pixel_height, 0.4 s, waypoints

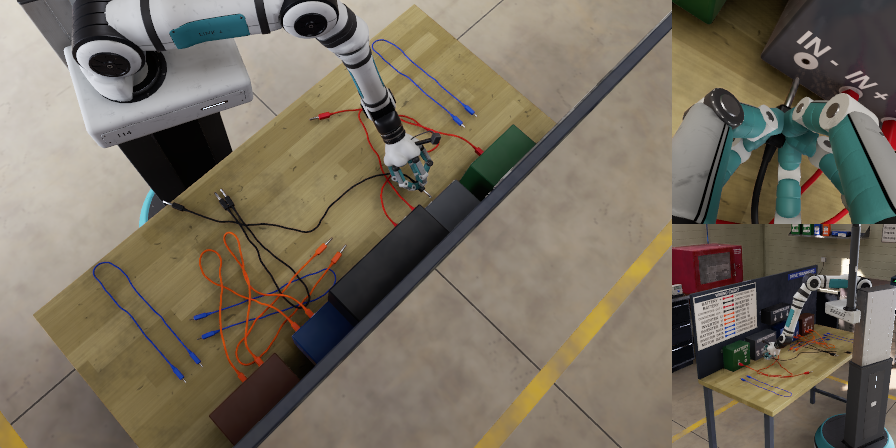R 268 1296 533, 49 67 -56, -85 22 -48, 6, tips 0 -10 141, 8 -3 140, 5 8 141, -4 14 143, -12 -10 143. Base. Camera 1351, 4 95 31, 100 -4 0

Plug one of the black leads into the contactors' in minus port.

R418184053500500500494t500509493i485505488m490485487r509480484l520513484 B500500500
